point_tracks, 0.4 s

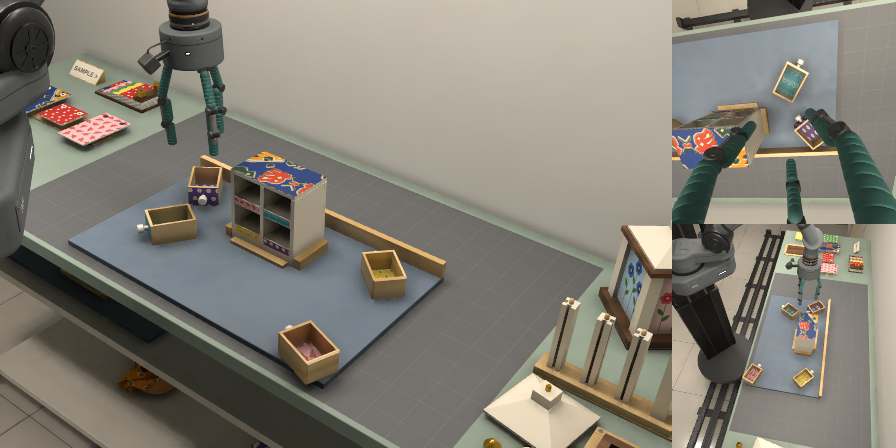R -231 -148 1465, 1 86 51, -100 2 0, 86. Base. Camera 864, 5 -84 -54
0: (193.8, 70.4, 1.404)
1: (231.6, 136.3, 1.465)
2: (169.8, 137.2, 1.465)
base: (0.000, 0.000, 0.000)

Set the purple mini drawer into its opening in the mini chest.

0: (194.7, 102.5, 1.474)
1: (223.1, 170.5, 1.521)
2: (174.6, 155.2, 1.561)
